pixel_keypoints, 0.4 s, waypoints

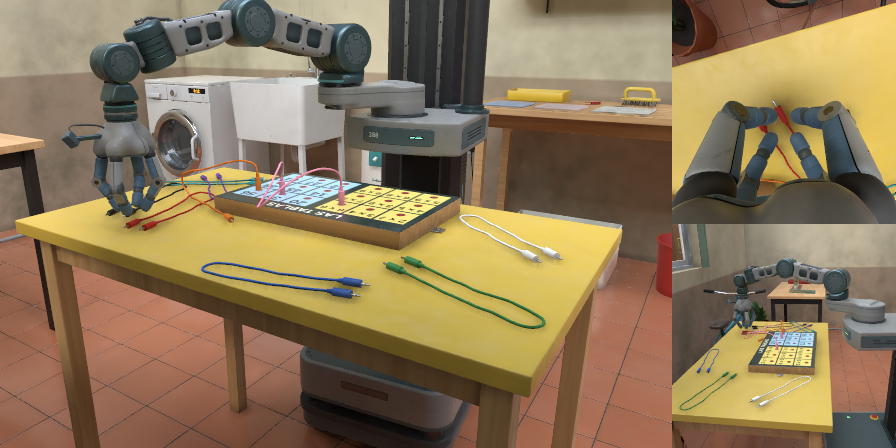R -396 -41 1120, 1 95 31, 4 -31 95, 32, tips 0 -26 158, 25 0 158, 0 26 158, -25 0 158. Base. Camera 349, -1 -95 -31

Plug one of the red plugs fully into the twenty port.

R286392501287490499299477503t500500500i501500500m500500500r500500500 B500500500
